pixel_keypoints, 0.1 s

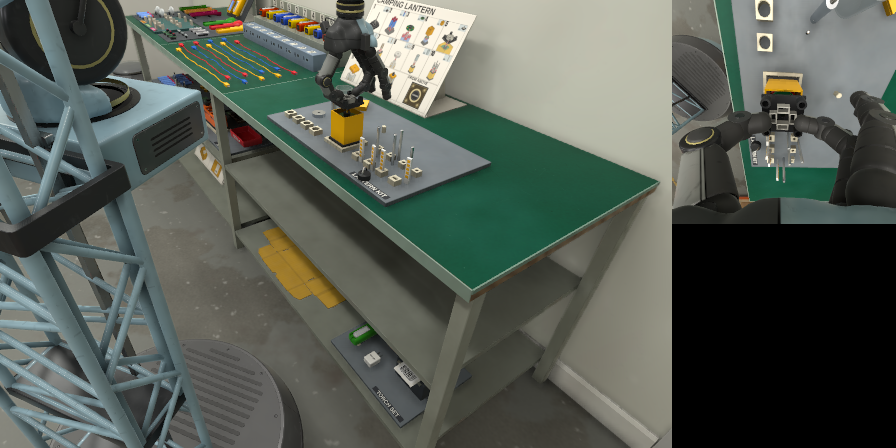R 29 -305 1004, -1 79 62, 82 -34 45, 28, tips 0 -28 158, 30 94 176, 0 23 160, -30 95 176. Camera 1288, 2 -80 -60

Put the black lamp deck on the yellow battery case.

R512233503505314506516309499t500506497i500501500m500489495r500500500
